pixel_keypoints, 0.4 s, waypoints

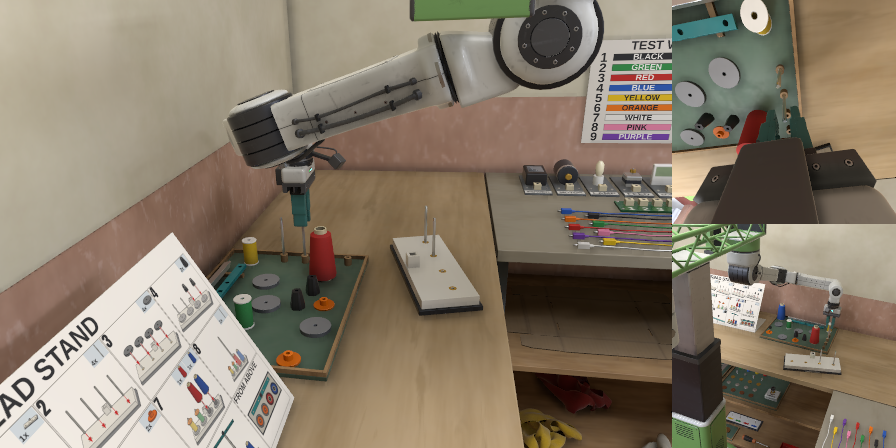R -73 -12 1191, 5 93 38, 17 -38 91, 20. Base. Camera 548, -4 -92 -38

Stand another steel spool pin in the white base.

R462426508464511508468500508 B500500500
